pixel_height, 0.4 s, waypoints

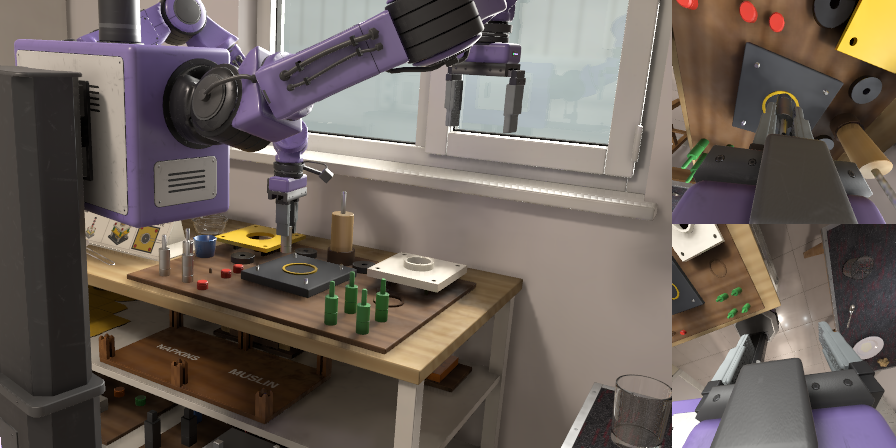R 238 96 1103, 0 100 0, 75 0 -66, 94. L -95 391 1495, -1 100 -1, 41 1 91, 24. Base. Camera 515, 1 24 97, 100 -4 0

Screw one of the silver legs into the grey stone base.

R480121419 L342222144500500499476 B500500500
